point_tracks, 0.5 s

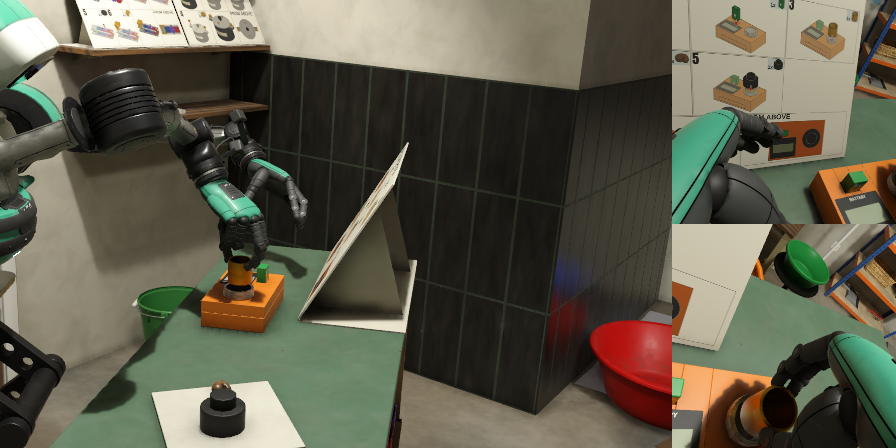R -164 59 1439, -7 96 27, 83 20 -52, 34, tips 16 22 124, 24 71 125, 6 71 125, -10 42 56, -22 42 51. L -132 -21 1648, -14 82 -56, -99 -9 11, 96, tips 15 12 123, 21 -106 124, 4 -106 125, -13 -107 122, -28 -104 102. Base. Camera 572, 6 -96 -27
0: (241.9, 189.6, 1.408)
1: (227.2, 254.1, 1.453)
2: (251.8, 261.1, 1.425)
3: (0.016, 0.022, 0.124)
4: (0.024, 0.071, 0.125)
5: (0.006, 0.071, 0.125)
6: (-0.010, 0.042, 0.056)
7: (-0.022, 0.042, 0.051)
10: (278.6, 164.9, 1.715)
11: (238.8, 209.8, 1.655)
12: (296.7, 215.3, 1.642)
13: (0.015, 0.012, 0.123)
14: (0.021, -0.106, 0.124)
15: (0.004, -0.106, 0.125)
16: (-0.013, -0.107, 0.122)
17: (-0.028, -0.104, 0.102)
base: (0.000, 0.000, 0.000)

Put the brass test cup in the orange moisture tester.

0: (241.0, 201.0, 1.416)
1: (229.6, 266.3, 1.456)
2: (247.5, 271.3, 1.435)
3: (0.017, 0.039, 0.120)
4: (0.023, 0.062, 0.123)
5: (0.006, 0.063, 0.123)
6: (-0.011, 0.043, 0.056)
7: (-0.021, 0.041, 0.052)
10: (278.5, 164.9, 1.715)
11: (238.8, 209.8, 1.655)
12: (296.7, 215.3, 1.642)
